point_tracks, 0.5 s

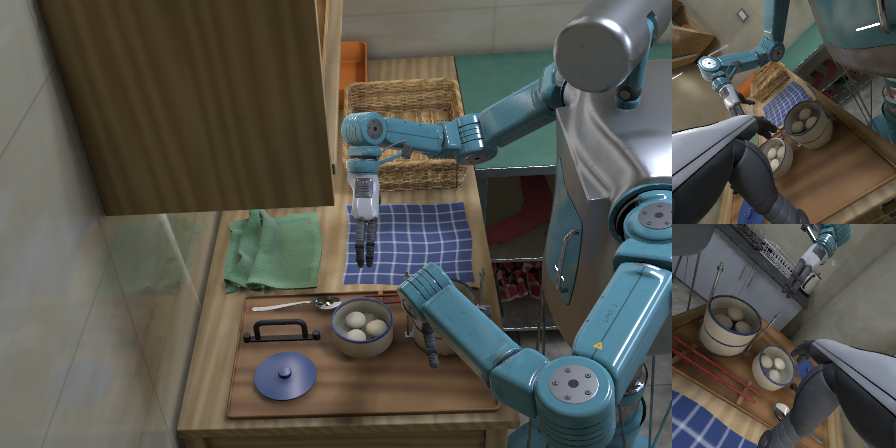R 70 33 1656, 8 77 63, -14 63 -76, 96, tips 15 -28 113, 21 123 112, 4 124 113. L 154 183 1406, 7 77 63, 7 63 -78, 96, tips 15 31 112, 21 -124 112, 4 -124 113. Base. Camera 1221, -7 -77 -63
0: (366.7, 191.4, 1.581)
1: (373.1, 221.0, 1.700)
2: (366.8, 258.5, 1.612)
3: (0.015, -0.028, 0.113)
4: (0.021, 0.123, 0.112)
5: (0.004, 0.124, 0.113)
10: (425.5, 278.9, 1.330)
11: (431.3, 356.0, 1.361)
12: (420.5, 306.3, 1.451)
13: (0.015, 0.031, 0.112)
14: (0.021, -0.124, 0.112)
15: (0.004, -0.124, 0.113)
base: (0.000, 0.000, 0.000)

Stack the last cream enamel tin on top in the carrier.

0: (358.4, 224.0, 1.550)
1: (363.3, 251.7, 1.670)
2: (360.2, 291.7, 1.581)
3: (0.015, -0.031, 0.112)
4: (0.021, 0.124, 0.112)
10: (394.1, 289.2, 1.279)
11: (403.6, 368.7, 1.310)
12: (388.9, 317.1, 1.399)
15: (0.004, -0.124, 0.114)
